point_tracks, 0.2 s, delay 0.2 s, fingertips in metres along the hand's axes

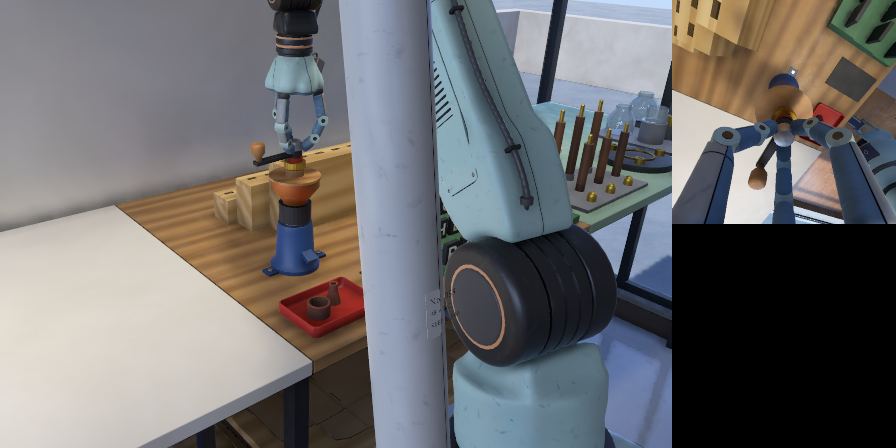R -70 -139 1052, -2 91 42, 60 35 -72, 18, tips 0 -17 146, 15 8 147, -15 8 147. Base. Camera 552, 3 -91 -42
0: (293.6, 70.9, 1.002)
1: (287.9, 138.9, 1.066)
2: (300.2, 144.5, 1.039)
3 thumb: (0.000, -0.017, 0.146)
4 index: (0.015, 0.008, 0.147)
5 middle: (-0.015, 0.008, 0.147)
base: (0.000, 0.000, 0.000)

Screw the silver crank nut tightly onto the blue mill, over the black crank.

0: (293.6, 69.7, 1.001)
1: (286.7, 138.1, 1.063)
2: (301.4, 143.1, 1.039)
3 thumb: (0.000, -0.018, 0.147)
4 index: (0.015, 0.009, 0.147)
5 middle: (-0.016, 0.009, 0.147)
